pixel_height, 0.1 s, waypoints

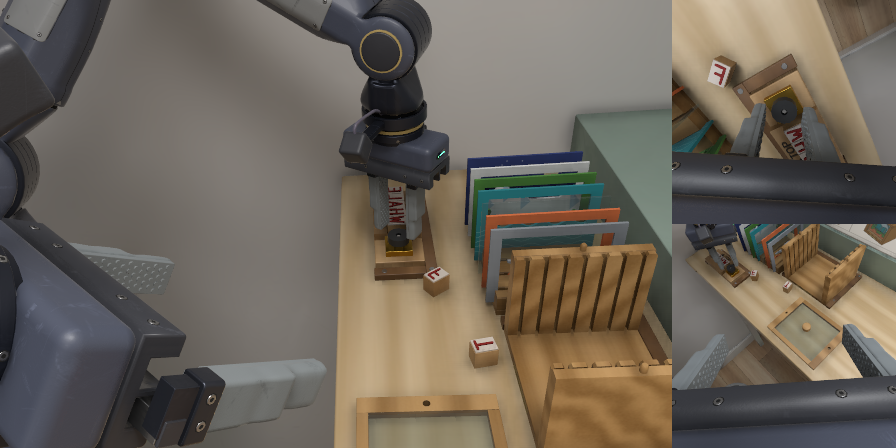R -79 219 234, 51 62 59, 74 4 -67, 110. L 40 431 618, 0 100 0, -81 0 58, 34. Camera 488, -4 57 82, 100 8 0

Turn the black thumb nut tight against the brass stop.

R214322269500500500500 L398221057500420500500
